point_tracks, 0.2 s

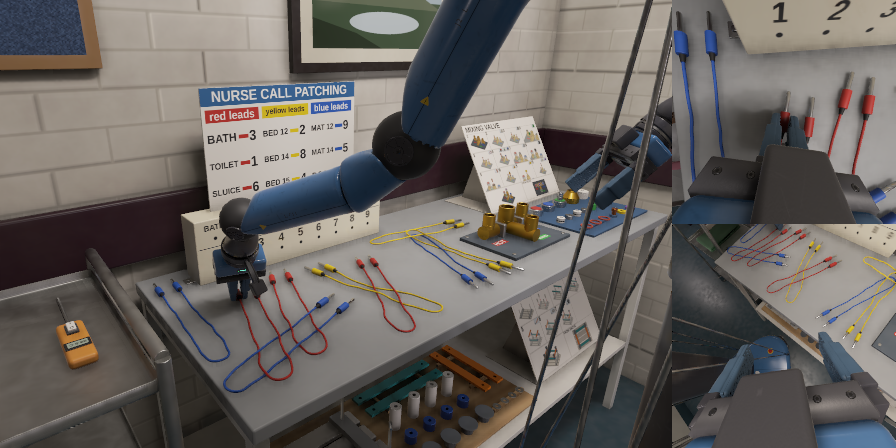R 443 -59 819, -68 67 29, 5 -34 94, 94. L -204 141 971, -17 67 72, 93 -13 34, 13. Base. Camera 1269, 0 -94 -35
0: (646.3, 140.3, 0.785)
1: (602.6, 199.3, 0.766)
2: (573.1, 181.3, 0.872)
10: (238.7, 254.9, 0.884)
11: (245.0, 289.2, 0.977)
12: (229.4, 292.0, 0.965)
base: (0.000, 0.000, 0.000)

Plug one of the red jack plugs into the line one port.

0: (646.6, 140.3, 0.784)
1: (602.8, 199.3, 0.765)
2: (573.3, 181.2, 0.872)
10: (238.8, 244.2, 0.880)
11: (240.6, 280.3, 0.970)
12: (231.1, 282.2, 0.962)
